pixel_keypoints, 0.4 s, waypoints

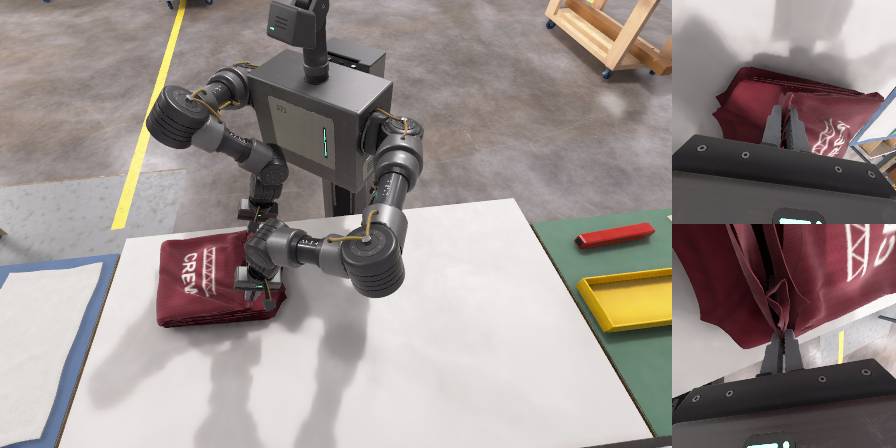R -263 16 1074, -36 57 74, -92 -11 -37, 5. L -231 194 934, -36 57 74, -93 -11 -36, 9. Base. Camera 956, -3 -61 -79

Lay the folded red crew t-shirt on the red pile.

R424473504420509503415507506 L424576504413606506420606503 B500500500
